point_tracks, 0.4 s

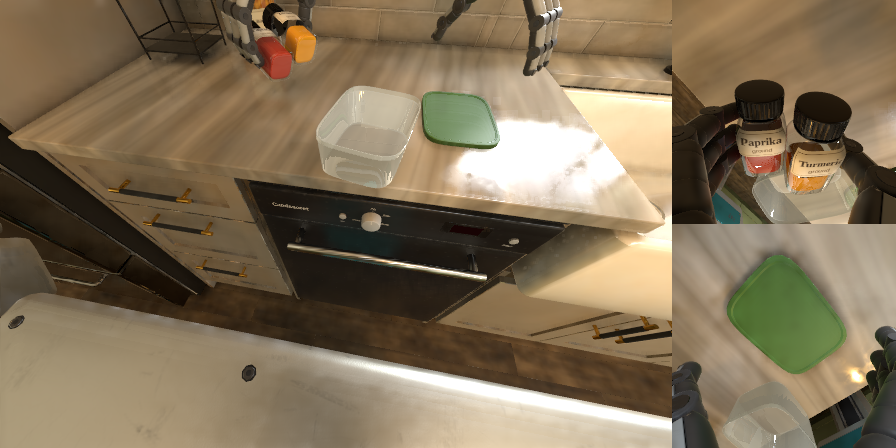R 249 -296 392, 0 58 82, 66 61 -43, 126, tips 0 -89 136, 23 88 138, 0 88 138, -23 88 138. L -93 -286 364, -5 57 82, 75 -52 41, 83, tips 0 52 145, 23 -47 147, 0 -49 147, -23 -48 147. Base. Camera 271, 0 -57 -82
0: (529.9, -63.6, 0.294)
1: (444.0, 37.3, 0.424)
2: (524.7, 62.1, 0.360)
3: (0.000, -0.089, 0.136)
4: (0.023, 0.088, 0.138)
5: (0.000, 0.088, 0.138)
6: (-0.023, 0.088, 0.138)
10: (259.4, -84.8, 0.266)
11: (302.4, 35.6, 0.385)
12: (246.6, 48.7, 0.343)
13: (0.000, 0.052, 0.145)
14: (0.023, -0.047, 0.147)
15: (0.000, -0.049, 0.147)
16: (-0.023, -0.048, 0.147)
base: (0.000, 0.000, 0.000)

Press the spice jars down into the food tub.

0: (530.3, -64.1, 0.298)
1: (440.2, 38.7, 0.419)
2: (528.6, 56.5, 0.373)
3: (0.000, -0.090, 0.136)
10: (308.6, -74.3, 0.255)
11: (335.1, 50.8, 0.367)
12: (297.2, 63.4, 0.319)
13: (0.000, 0.035, 0.145)
14: (0.023, -0.034, 0.146)
15: (0.000, -0.035, 0.146)
16: (-0.023, -0.036, 0.147)
